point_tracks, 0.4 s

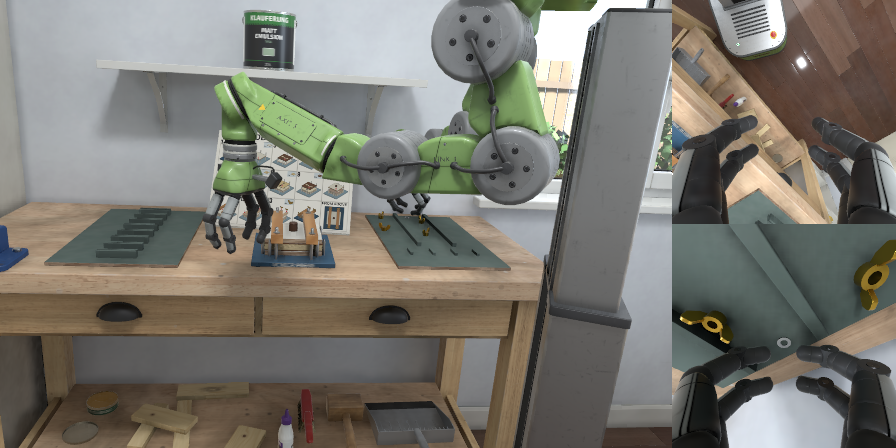R 244 -42 1750, 13 81 57, -87 -18 46, 24, tips 18 -20 131, 18 20 131, -18 20 131, -18 -20 130. L -179 28 976, -6 96 27, -55 20 -81, 60, tips 18 38 147, 18 -38 147, -18 -38 146, -18 38 146. Base. Camera 1323, 6 -96 -27
0: (406.4, 179.3, 1.682)
1: (414.6, 211.5, 1.740)
2: (402.1, 209.2, 1.760)
3: (0.018, -0.020, 0.131)
4: (0.018, 0.020, 0.131)
5: (-0.018, 0.020, 0.131)
6: (-0.018, -0.020, 0.130)
10: (238.8, 174.1, 0.944)
11: (222.7, 242.7, 0.944)
12: (252.9, 233.3, 1.009)
13: (0.018, 0.038, 0.147)
14: (0.018, -0.038, 0.147)
15: (-0.018, -0.038, 0.146)
16: (-0.018, 0.038, 0.146)
base: (0.000, 0.000, 0.000)

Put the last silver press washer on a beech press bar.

0: (405.9, 181.4, 1.687)
1: (413.4, 213.3, 1.746)
2: (402.5, 211.3, 1.764)
3: (0.018, -0.017, 0.130)
4: (0.018, 0.015, 0.129)
5: (-0.018, 0.016, 0.129)
6: (-0.018, -0.016, 0.129)
10: (238.8, 174.1, 0.943)
11: (222.6, 242.7, 0.944)
12: (253.0, 233.2, 1.009)
14: (0.018, -0.038, 0.146)
